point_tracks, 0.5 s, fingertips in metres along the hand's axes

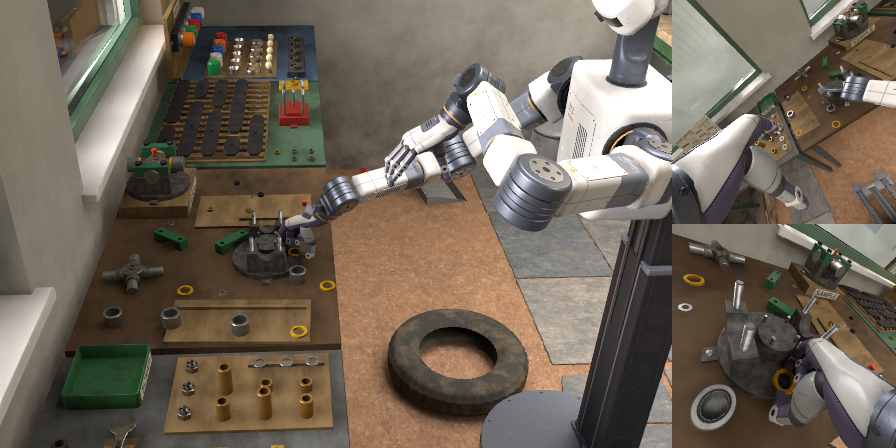R -105 79 1909, -13 92 38, -80 -32 51, 20, tips 17 22 107, 18 70 108, 6 44 67, -10 41 60, -22 41 54. L 169 -99 1533, -1 85 53, 100 -2 5, 96, tips 15 12 123, 21 -106 124, 4 -106 125, -13 -107 122, -28 -104 102. Base. Camera 1085, 1 -85 -52
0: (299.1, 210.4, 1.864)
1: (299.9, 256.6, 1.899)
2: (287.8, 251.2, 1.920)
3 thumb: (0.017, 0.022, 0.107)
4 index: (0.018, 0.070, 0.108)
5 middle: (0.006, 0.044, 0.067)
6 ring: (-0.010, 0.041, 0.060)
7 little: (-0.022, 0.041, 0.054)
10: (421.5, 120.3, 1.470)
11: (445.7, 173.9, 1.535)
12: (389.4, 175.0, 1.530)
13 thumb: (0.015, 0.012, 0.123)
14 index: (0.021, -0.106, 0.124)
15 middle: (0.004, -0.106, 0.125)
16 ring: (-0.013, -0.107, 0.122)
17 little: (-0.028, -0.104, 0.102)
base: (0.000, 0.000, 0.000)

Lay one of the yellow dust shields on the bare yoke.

0: (298.5, 185.0, 1.829)
1: (295.7, 231.3, 1.868)
2: (288.7, 227.6, 1.883)
3 thumb: (0.018, 0.035, 0.102)
4 index: (0.019, 0.057, 0.103)
5 middle: (0.006, 0.044, 0.066)
6 ring: (-0.010, 0.042, 0.059)
7 little: (-0.021, 0.041, 0.053)
10: (421.7, 120.2, 1.469)
11: (445.8, 173.8, 1.535)
12: (389.5, 174.9, 1.530)
